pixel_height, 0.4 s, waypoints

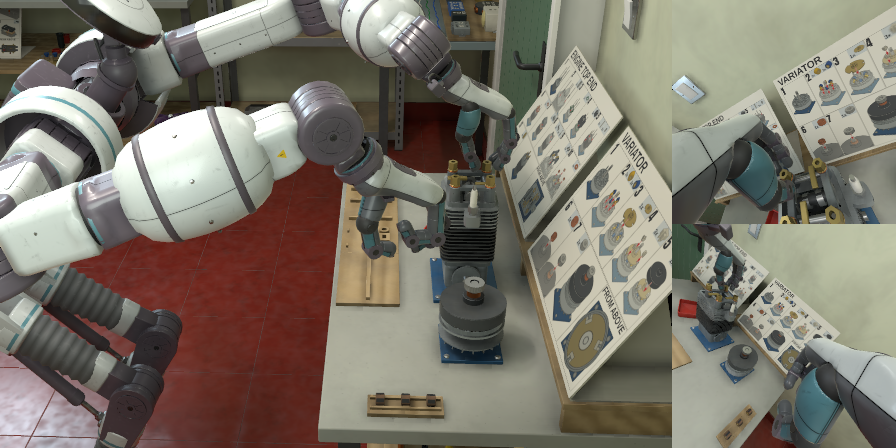R 86 609 985, 0 100 0, 96 0 29, 9, tips 24 37 133, 26 79 135, 9 54 93. L 266 654 1386, 6 100 2, -98 6 -18, 19, tips 22 -38 153, 34 -78 155, 9 -78 154. Base. Camera 896, -1 49 87, 100 1 0

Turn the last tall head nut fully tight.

R403254287500500500501t500500500i500500500m500500500 L481151262500493501499t500500500i500500500m500500500 B500500500
